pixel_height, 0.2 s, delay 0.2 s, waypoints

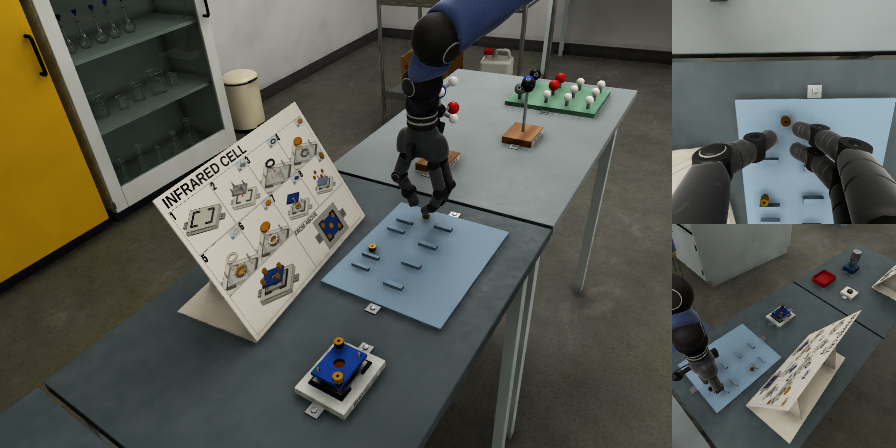R 123 630 973, -1 100 0, 77 1 -64, 17, tips 0 -21 177, 15 19 178, -15 19 178. Camera 684, -6 57 82, 100 10 0

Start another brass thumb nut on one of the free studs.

R421200053500501500501t500500500i500500500m500500500
